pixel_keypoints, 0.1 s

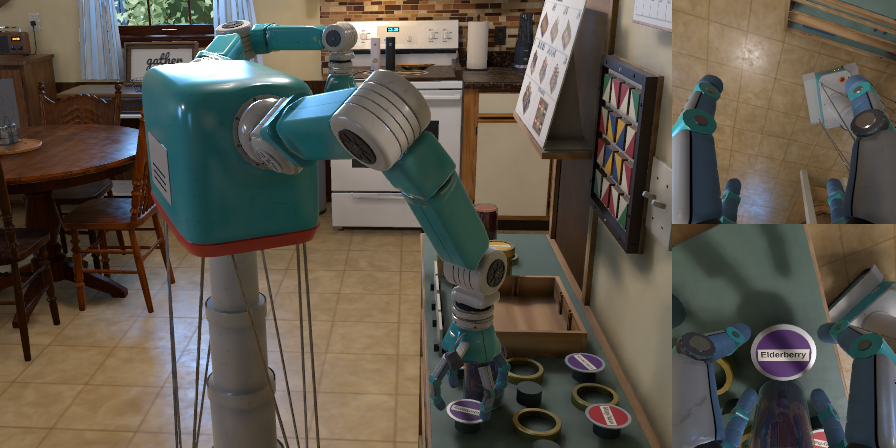R 203 262 1153, 2 94 33, -33 -31 89, 80, tips 0 -47 123, 47 0 123, 0 46 123, -46 0 123. L 14 -253 1913, 2 95 32, 81 17 -55, 126, tips 0 73 123, 73 0 123, 0 -73 123, -73 0 123. Base. Camera 687, -2 -95 -32

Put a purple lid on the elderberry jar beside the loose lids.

R634662503646791505617743501t500502500i497500500m500497500r503500500 L504278500 B500500500
